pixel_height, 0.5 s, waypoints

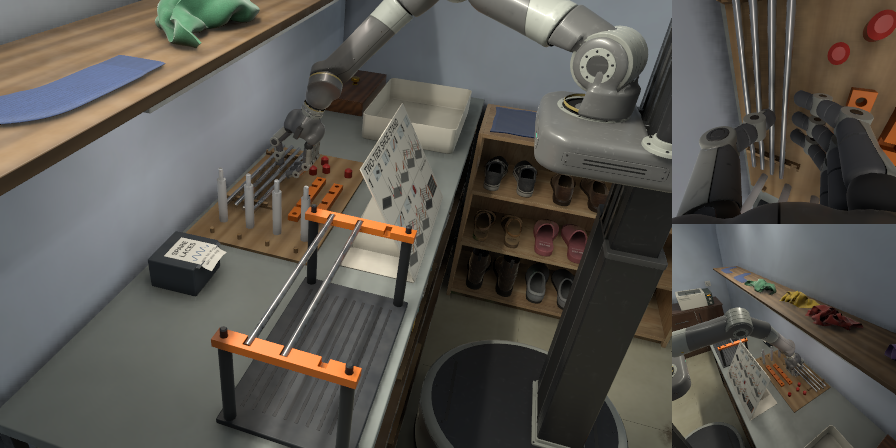R -98 746 1463, -35 93 12, 88 37 -30, 22, tips 0 -24 176, 30 21 178, 0 21 178, -30 21 178. Base. Camera 820, 3 54 84, 100 -5 0

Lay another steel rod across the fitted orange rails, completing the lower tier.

R284172039500500500492t500506498i500497499m500496499r500497499 B500500500
